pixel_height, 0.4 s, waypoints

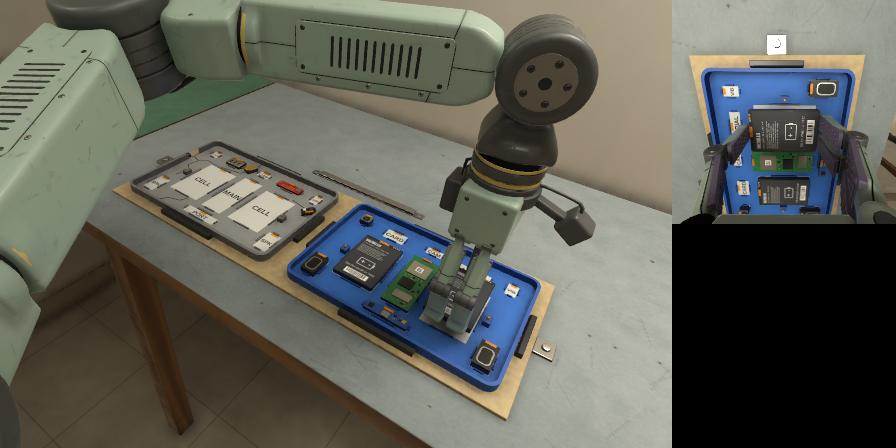R 168 346 332, 0 100 0, -56 0 -83, 83. Camera 381, 4 62 78, 100 -7 0

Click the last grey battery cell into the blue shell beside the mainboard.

R459296022500499500489
